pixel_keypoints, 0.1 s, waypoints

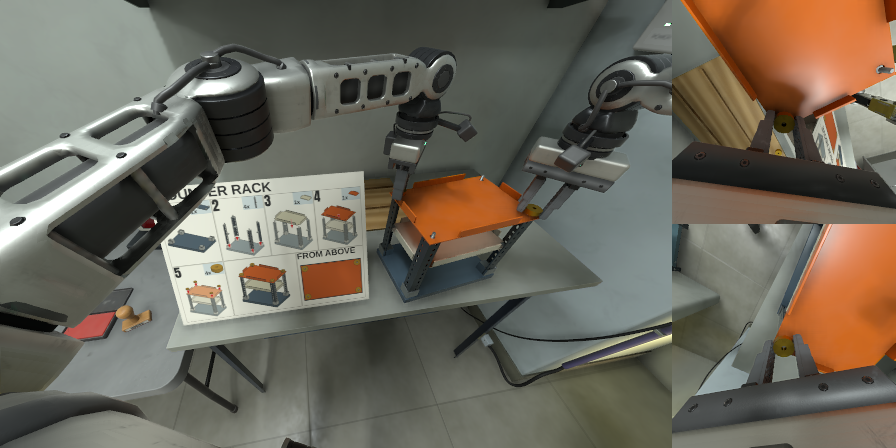R 384 -30 434, 0 72 69, -80 -42 44, 27. L 137 -74 480, 0 72 70, -44 62 -64, 27. Base. Camera 509, 0 -72 -69

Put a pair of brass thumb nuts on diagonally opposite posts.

R742388503706484495685466509 L575365503556453516568443489 B499500500
